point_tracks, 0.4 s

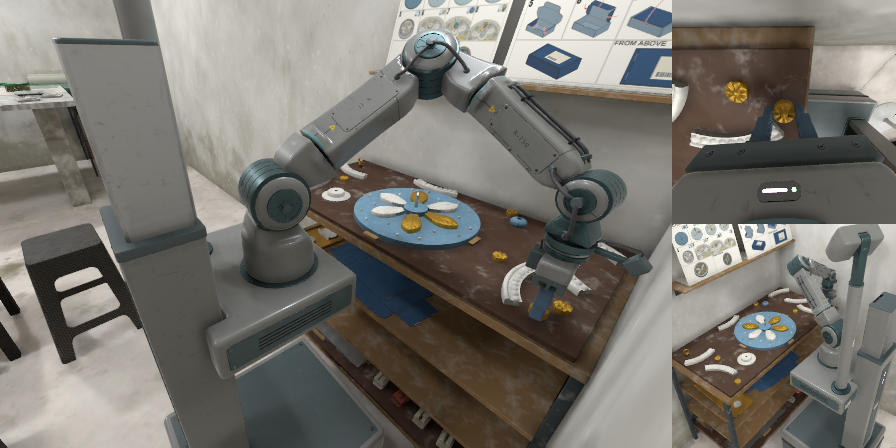R 376 153 583, -2 87 49, -70 34 -63, 31. Base. Camera 458, 2 -87 -49
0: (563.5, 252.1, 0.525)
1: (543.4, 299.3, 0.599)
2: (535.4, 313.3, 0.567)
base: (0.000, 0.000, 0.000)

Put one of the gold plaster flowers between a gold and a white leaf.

0: (530.9, 219.2, 0.601)
1: (512.7, 264.6, 0.675)
2: (511.4, 275.1, 0.644)
